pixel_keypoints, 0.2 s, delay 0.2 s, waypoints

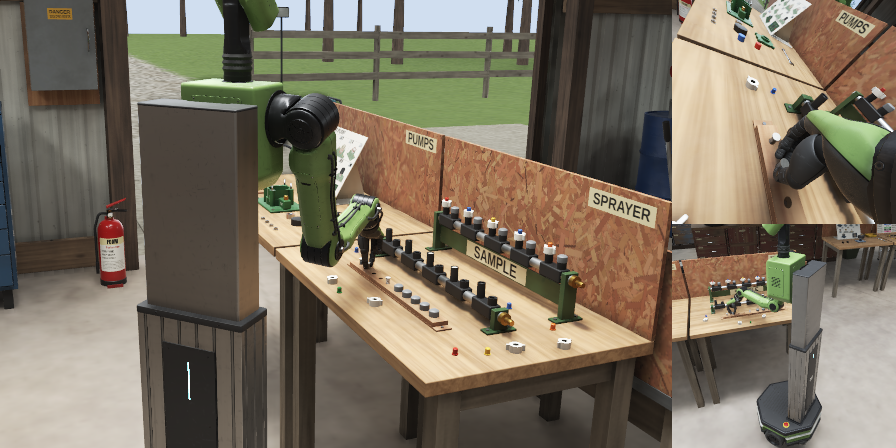R 91 114 2263, -2 96 27, 29 -25 92, 11, tips 15 33 124, 24 60 125, 6 59 125, -10 40 66. Base. Camera 743, 2 -96 -27

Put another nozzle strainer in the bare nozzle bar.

R531498500528558502531554498t500503500i500496500m500496500r500500500 B500500500
